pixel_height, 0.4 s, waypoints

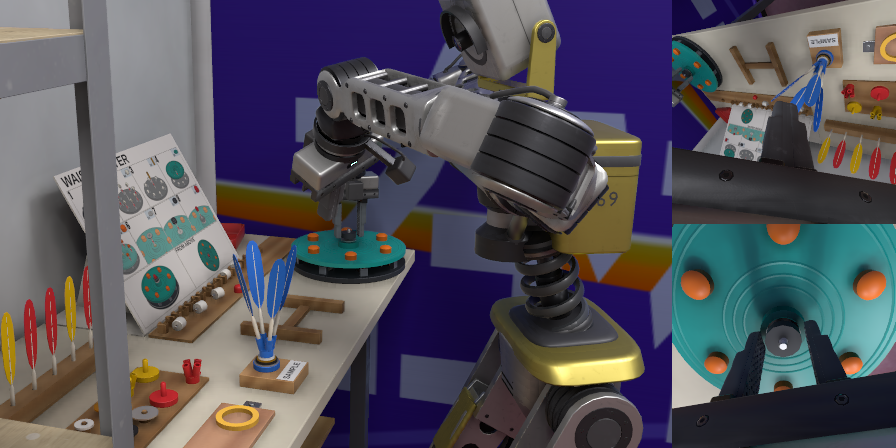R 32 508 1697, 0 100 0, 96 0 27, 38. L -8 290 1070, -12 82 56, -71 33 -63, 0. Base. Camera 582, 0 28 96, 100 -1 0

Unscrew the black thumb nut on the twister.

R348230074500553500500 L327208291 B500500500
